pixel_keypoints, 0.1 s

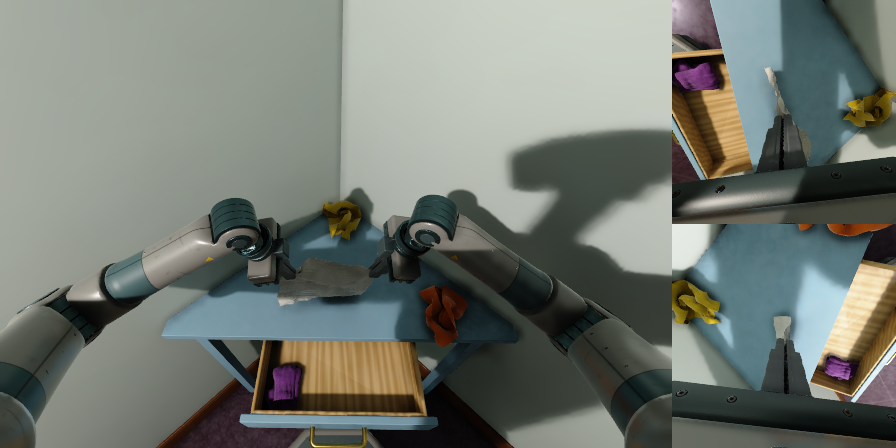R 95 116 701, -26 47 84, 2 88 -48, 2. L -113 120 699, 21 46 86, -7 -87 48, 2. Base. Head 0 49. Camera 1597, 0 -66 -75

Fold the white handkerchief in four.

R565535437541554452542572448 L430537442453554455452573451 B500500500
